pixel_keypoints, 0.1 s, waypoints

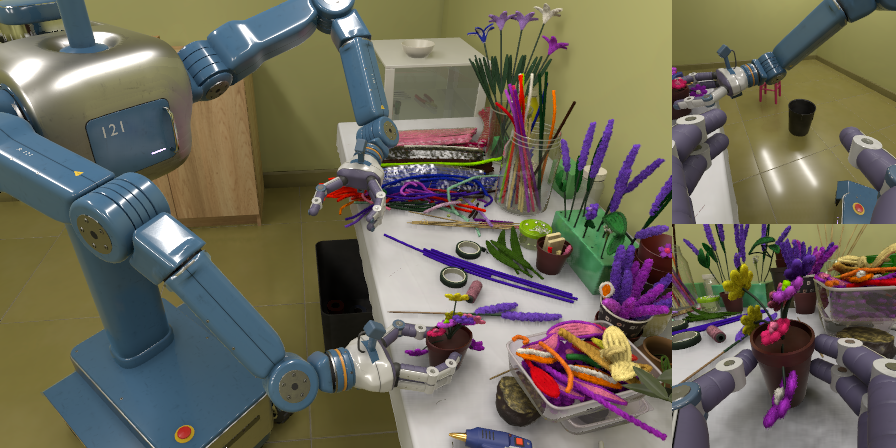R 157 189 735, 95 -12 30, 32 52 -79, 45, tips 0 -31 146, 12 33 146, -12 29 147. L 13 -18 897, -33 73 -60, -94 -18 29, 96, tips 0 57 146, 12 -56 146, -12 -56 147. Camera 609, -1 -83 -55

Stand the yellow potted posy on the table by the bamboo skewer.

R529708502593667494609702509t500505499i500496499m500495499 L525421499t500501500i500499500m500500499
